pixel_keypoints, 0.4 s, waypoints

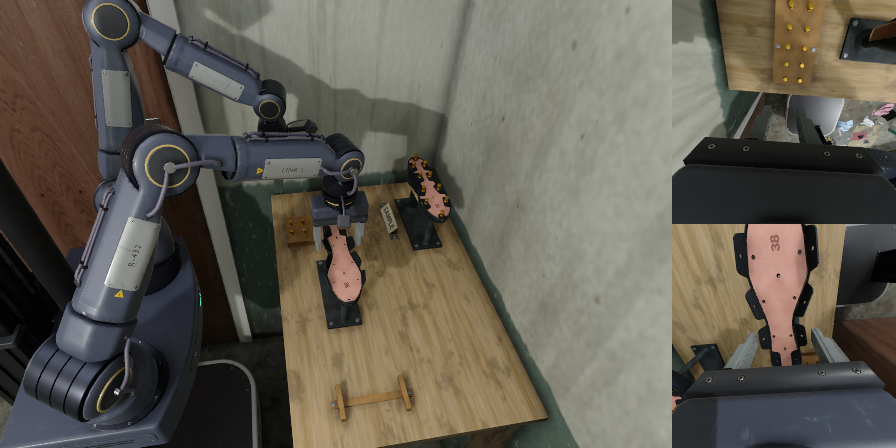R 5 37 953, -2 71 71, -99 10 -13, 77. L -143 -104 1087, -1 71 71, 16 70 -70, 35. Base. Camera 869, 1 -71 -71

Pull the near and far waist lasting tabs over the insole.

R503463501520521500482527502 L438375500443447500441426500 B500500500
